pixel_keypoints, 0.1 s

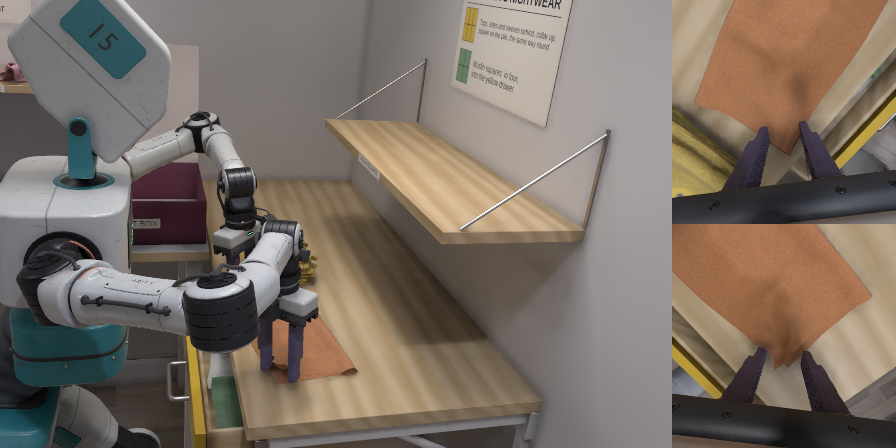R -102 263 1191, -4 93 38, 85 23 -48, 50. L -202 155 1436, -1 92 38, -50 33 -81, 44. Base. Camera 1504, 9 -93 -36

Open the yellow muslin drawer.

R444628500 L405529500399613500416595500 B500500500
